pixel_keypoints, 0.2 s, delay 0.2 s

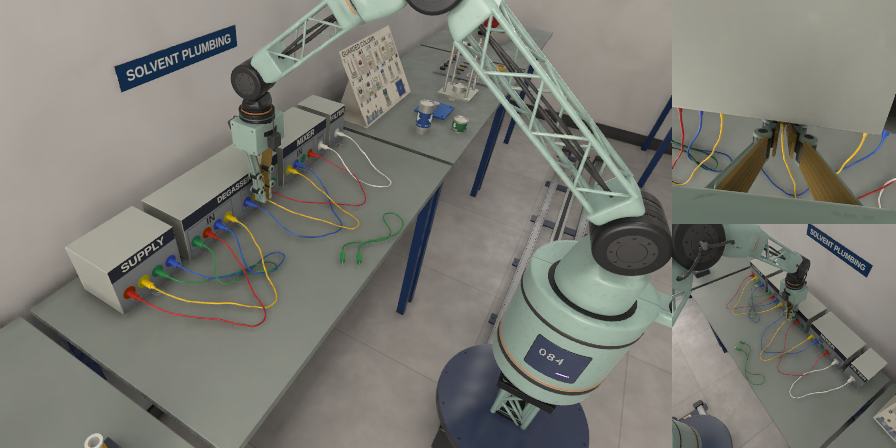R -209 -90 1258, -5 76 65, 51 -54 67, 12. Camera 1651, 5 -76 -65

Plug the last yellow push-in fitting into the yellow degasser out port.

R421396503421452507425448500
